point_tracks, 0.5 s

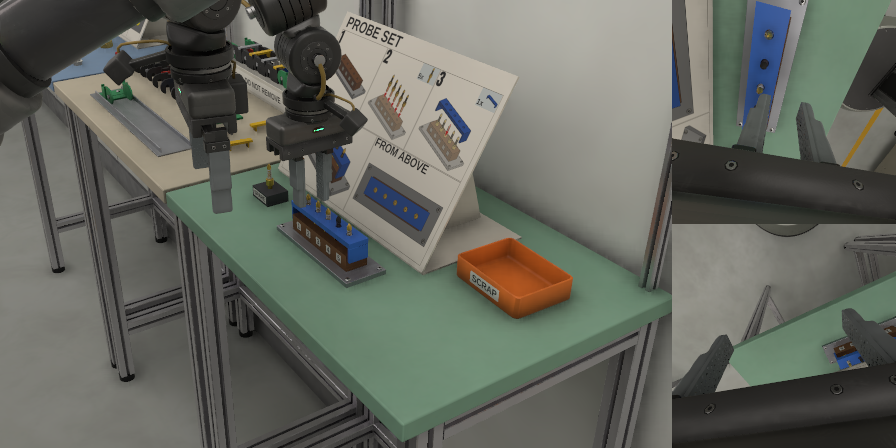R -140 -51 916, 1 88 48, -32 -45 83, 110. L -35 -42 1154, 1 88 48, -84 27 -46, 28. Base. Camera 620, -1 -88 -48
0: (200.8, 74.5, 0.858)
1: (221.9, 202.3, 0.862)
2: (199.8, 155.2, 0.970)
10: (308.1, 113.6, 1.096)
11: (295.6, 197.4, 1.143)
12: (324.6, 189.0, 1.165)
base: (0.000, 0.000, 0.000)

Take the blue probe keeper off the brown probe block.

0: (201.2, 74.6, 0.858)
1: (222.2, 202.3, 0.862)
2: (200.0, 155.2, 0.970)
10: (326.2, 136.1, 1.127)
11: (307.0, 218.8, 1.169)
12: (347.5, 206.3, 1.202)
